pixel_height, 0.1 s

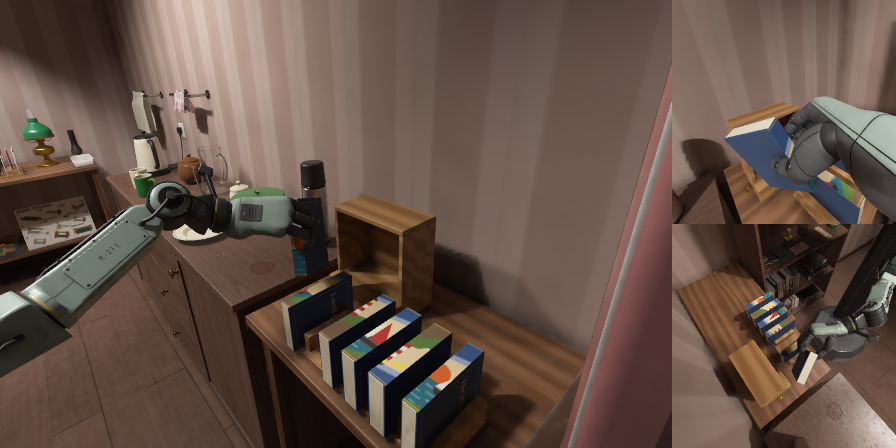R -99 319 712, 40 66 63, 92 -25 -31, 24, tips 20 35 148, 27 79 150, 6 79 150, -16 77 145. Camera 525, -2 40 91, 100 6 0

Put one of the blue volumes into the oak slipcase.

R298232191514517501485t500535486i499478493m500490497r500495499
